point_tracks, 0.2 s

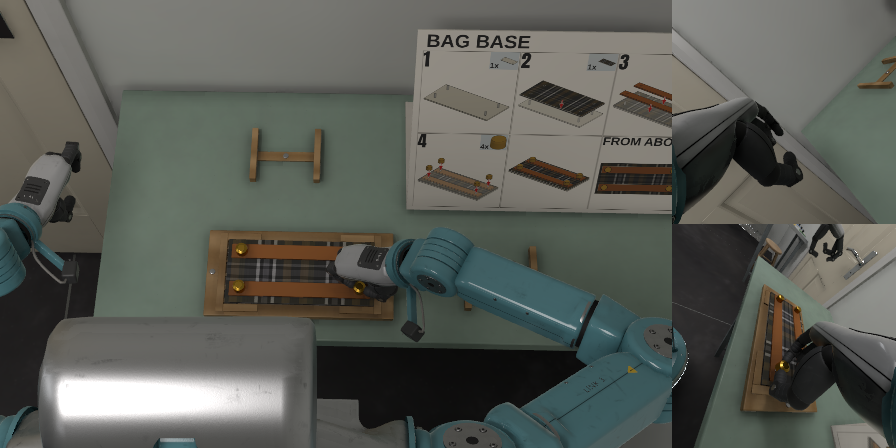R 35 94 1349, 0 39 92, -89 -41 18, 5, tips 18 32 107, 18 60 108, 7 45 63. L -374 -57 1321, 9 -3 100, -18 98 4, 19, tips 17 -23 106, 17 -70 108, 6 -43 74. Base. Camera 1310, -1 -39 -92
0: (360.8, 257.7, 1.239)
1: (366.6, 290.7, 1.347)
2: (351.3, 283.5, 1.351)
3: (0.018, 0.032, 0.107)
4: (0.018, 0.060, 0.108)
5: (0.007, 0.045, 0.063)
10: (39.6, 181.3, 1.201)
11: (71.2, 196.3, 1.322)
12: (75.8, 169.6, 1.320)
13: (0.017, -0.023, 0.106)
14: (0.017, -0.070, 0.108)
15: (0.006, -0.043, 0.074)
base: (0.000, 0.000, 0.000)

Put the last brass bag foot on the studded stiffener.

0: (360.6, 259.1, 1.243)
1: (365.0, 291.1, 1.352)
2: (352.8, 285.3, 1.356)
3: (0.018, 0.037, 0.104)
4: (0.019, 0.053, 0.105)
10: (39.7, 181.1, 1.201)
11: (71.3, 196.1, 1.321)
12: (75.8, 169.5, 1.320)
13: (0.017, -0.023, 0.107)
14: (0.017, -0.070, 0.107)
